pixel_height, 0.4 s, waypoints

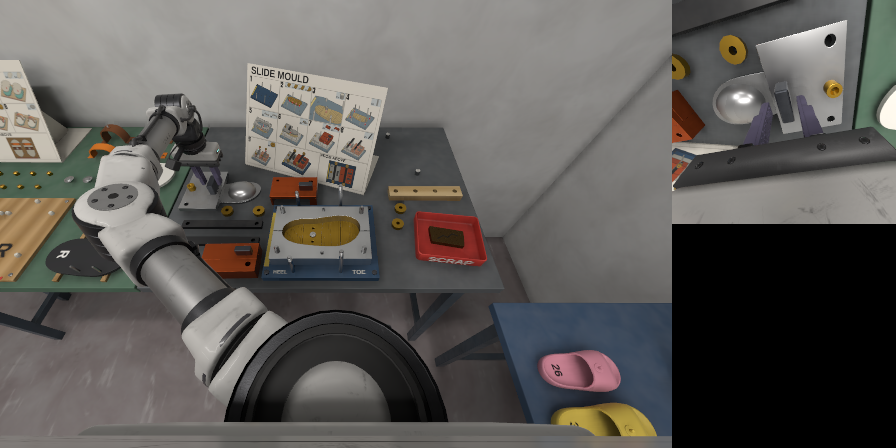R -369 569 567, -1 100 0, -100 -1 0, 35. Base. Head 0 54. Camera 610, 0 81 58, 100 0 0

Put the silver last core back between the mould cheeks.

R213183023500500500500 E499500
